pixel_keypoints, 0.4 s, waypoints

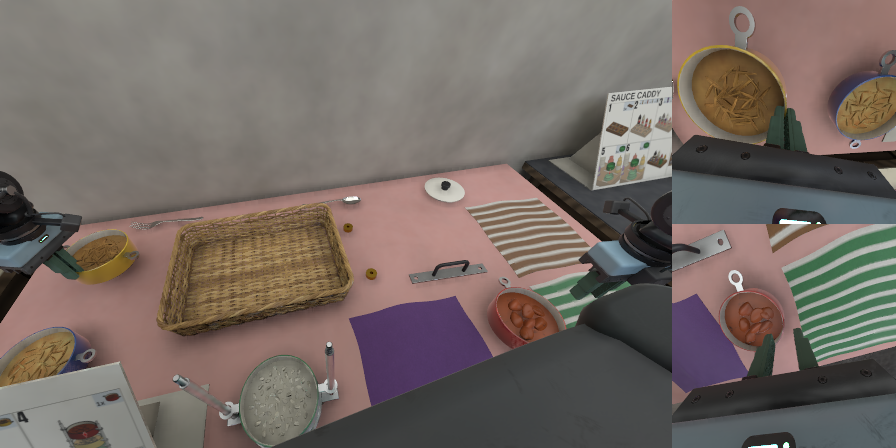R 464 123 485, 0 69 72, 99 -8 7, 27. L -554 100 556, 0 71 71, -8 71 -70, 3. Base. Head -18 46. Camera 1368, 0 -70 -72

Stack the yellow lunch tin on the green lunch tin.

R804538500 L163458319218536359228527351 B500500500
